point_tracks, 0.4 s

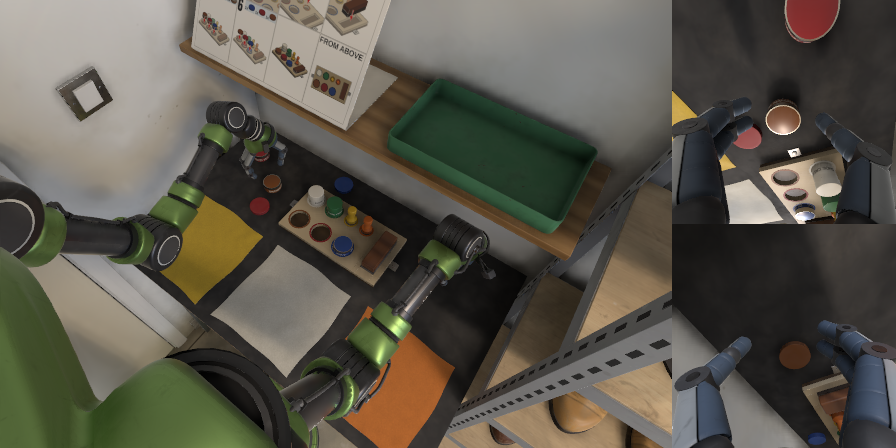R 299 113 1016, -1 53 85, -85 45 -29, 73, tips 0 -46 145, 12 45 146, -12 44 146. L -204 -168 1187, -1 53 85, 88 -39 26, 70, tips 0 44 145, 12 -43 146, -12 -42 147. Base. Camera 991, 1 -52 -85
0: (468.5, 245.0, 0.914)
1: (468.6, 259.2, 1.029)
2: (440.2, 277.1, 1.002)
3: (0.000, -0.046, 0.145)
4: (0.012, 0.045, 0.146)
5: (-0.012, 0.044, 0.146)
10: (259.2, 136.4, 1.085)
11: (279.4, 160.3, 1.199)
12: (250.8, 171.2, 1.175)
13: (0.000, 0.044, 0.145)
14: (0.012, -0.043, 0.146)
15: (-0.012, -0.042, 0.147)
base: (0.000, 0.000, 0.000)

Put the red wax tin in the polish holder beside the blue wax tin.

0: (468.5, 245.1, 0.914)
1: (468.6, 259.3, 1.029)
2: (440.1, 277.3, 1.002)
5: (-0.012, 0.045, 0.146)
10: (252.4, 113.5, 1.138)
11: (271.8, 137.3, 1.254)
12: (245.4, 149.3, 1.227)
13: (0.000, 0.044, 0.146)
15: (-0.012, -0.043, 0.147)
